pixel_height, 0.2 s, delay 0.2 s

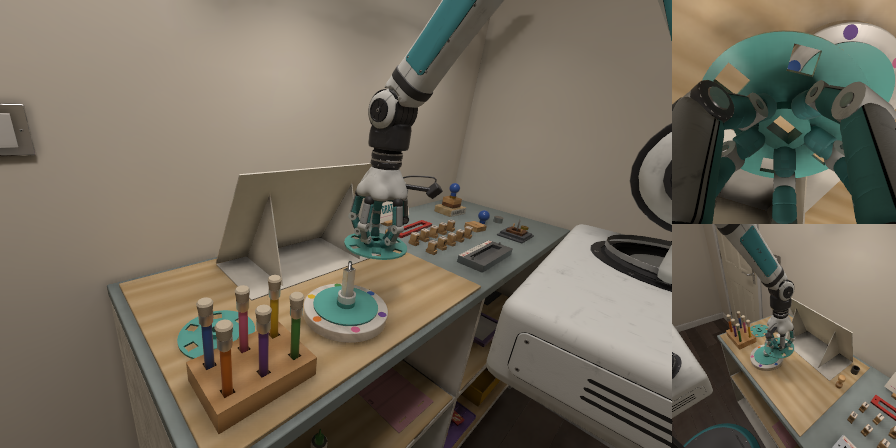R 105 260 626, 0 100 0, -96 0 -26, 30, tips 0 -23 146, 22 -8 146, 14 19 146, -13 19 146, -22 -7 146. Base. Camera 420, 3 35 94, 100 -8 0

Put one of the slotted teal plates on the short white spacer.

R354241172500471501485t500525485i469512477m480471476r521471476l534508476 B500500500
